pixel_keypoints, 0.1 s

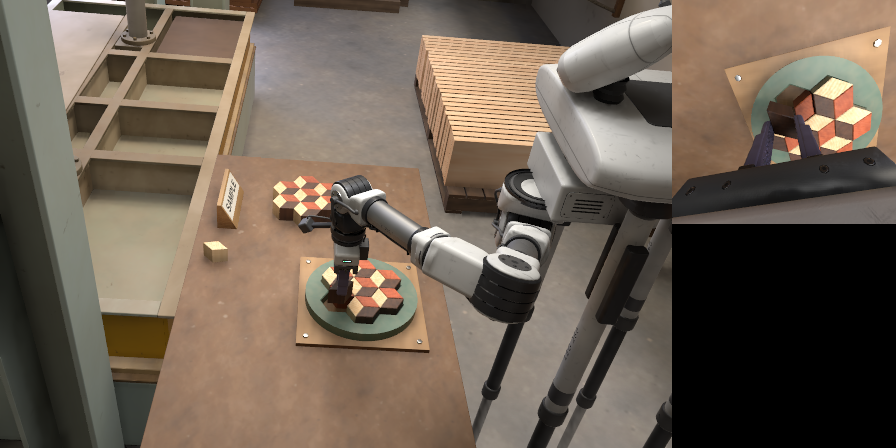R 13 124 1379, -8 80 59, -1 -60 80, 30. Base. Camera 1020, 9 -80 -59

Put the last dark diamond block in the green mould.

R510520501505593509505583492 B500500500
